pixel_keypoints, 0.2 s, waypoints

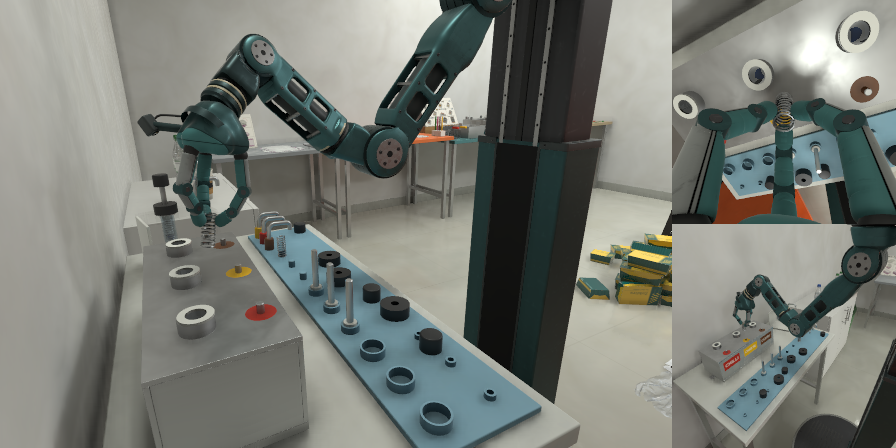R -188 -13 571, -12 97 19, 46 -11 88, 16, tips 0 -17 152, 14 8 152, -14 8 152. Base. Camera 376, -4 -95 -31

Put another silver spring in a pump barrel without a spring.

R360373450349503460361500440t500508496i489493494m511494494 B500500500
